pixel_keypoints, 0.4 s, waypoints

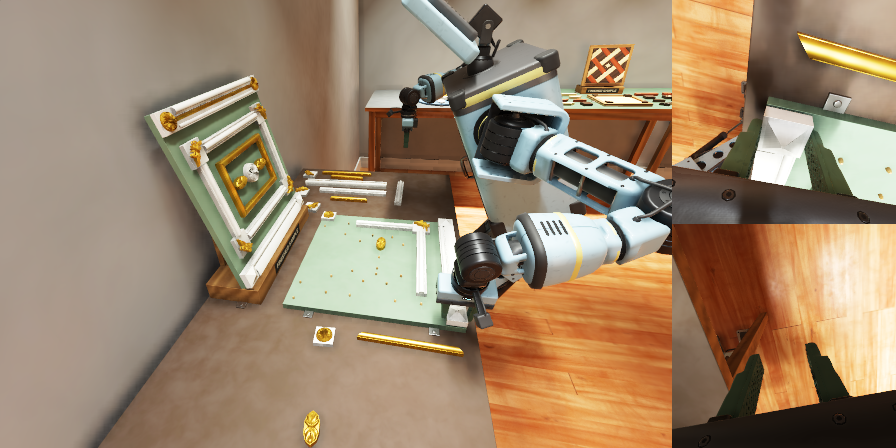R 329 -381 1528, 4 84 54, 18 -54 82, 44. L 275 204 738, 9 69 72, -98 -8 20, 44. Base. Camera 623, -5 -84 -54

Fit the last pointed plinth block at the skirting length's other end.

R570340500 L628595509607634506631639509 B501499500
